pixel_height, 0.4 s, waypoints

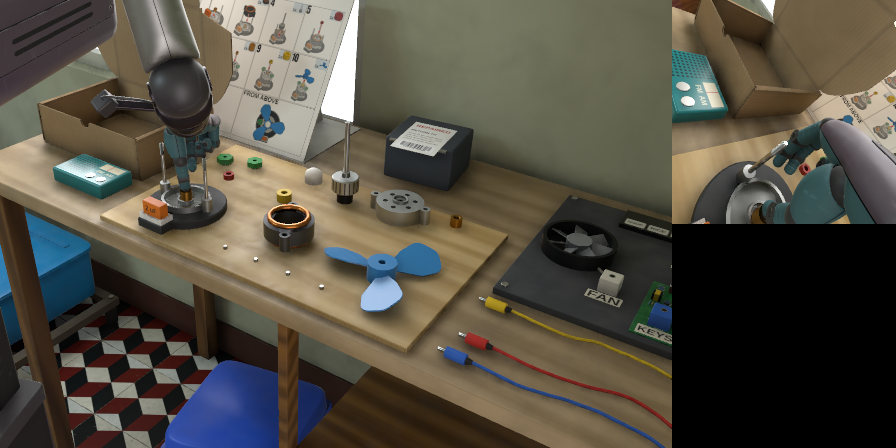R -215 524 1019, -2 99 13, -11 -13 98, 35, tips 15 19 125, 24 69 126, 6 69 125, -10 40 66, -21 39 60. Base. Camera 583, 2 51 86, 100 -3 0

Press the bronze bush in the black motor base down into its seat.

R184171061499500500498t499503499i500500500m500500500l500500500 B500500500
